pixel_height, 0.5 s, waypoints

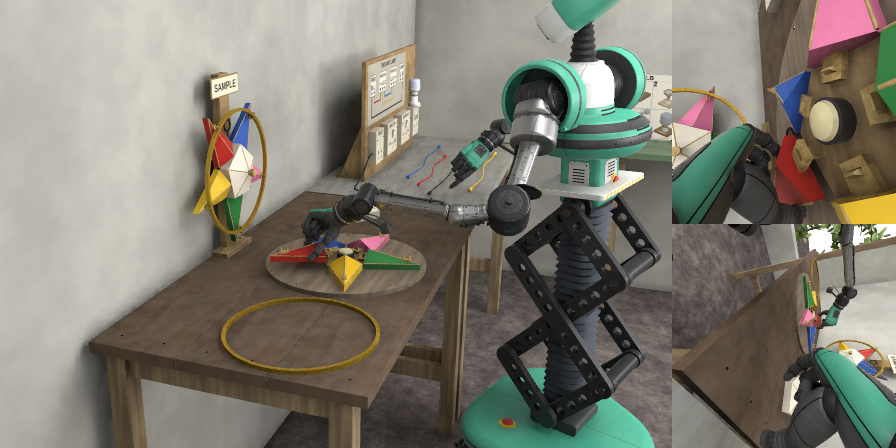R 372 626 2215, -60 76 24, -35 1 -94, 45, tips 16 6 124, 15 88 126, 7 43 74, -10 40 66, -21 39 59. L -70 673 1739, -62 76 -18, 27 0 -96, 37, tips 15 -9 124, 16 -78 125, 6 -45 63, -10 -42 56, -22 -42 51. Base. Camera 720, 0 33 95, 100 0 0

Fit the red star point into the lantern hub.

R455180094500500500499t500500500i500500500m500500500r500500500l500500500 L307255036500500500485t500489500i501511498m500500500r500500500l501500500 B500500500
